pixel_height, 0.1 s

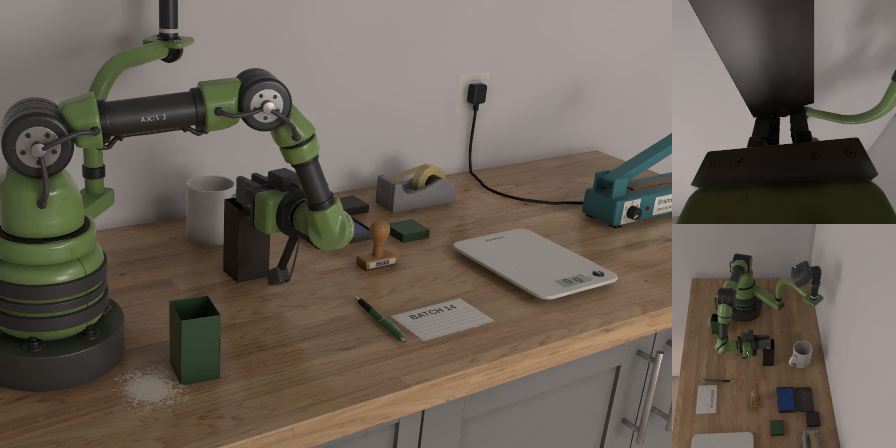R -95 443 1202, -66 0 75, -75 0 -66, 16. Camera 580, 2 38 93, 100 -6 0

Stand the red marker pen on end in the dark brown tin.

R250188138500500500528
